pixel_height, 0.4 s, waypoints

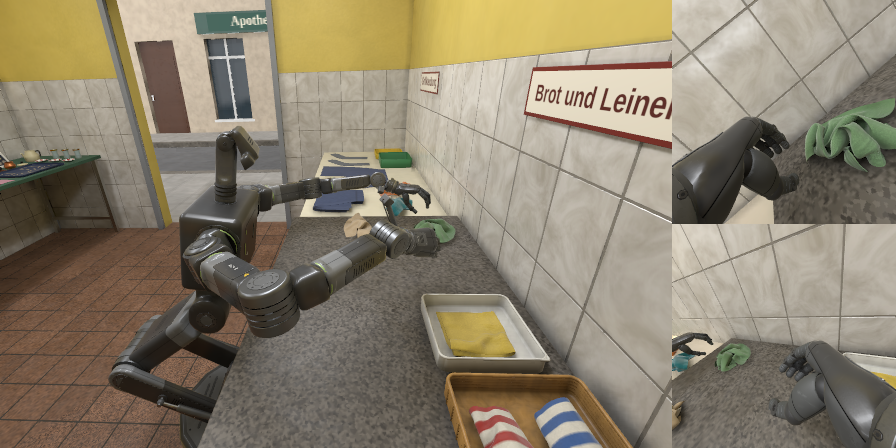R 214 442 838, 2 64 77, 99 -11 7, 42, tips 15 19 124, 21 75 125, 4 75 125, -13 76 121, -27 78 109. L 352 531 1330, 51 85 -15, -81 53 24, 39, tips 15 -20 124, 21 -74 126, 4 -74 125, -12 -75 122, -28 -77 109. Base. Camera 604, -1 41 91, 100 3 0

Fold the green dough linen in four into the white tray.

R414242161t500500500i500500500m500500500r500500500l500500500 L424216037499499499501t500500500i500500500m500500500r500500500l500500500 B500500500
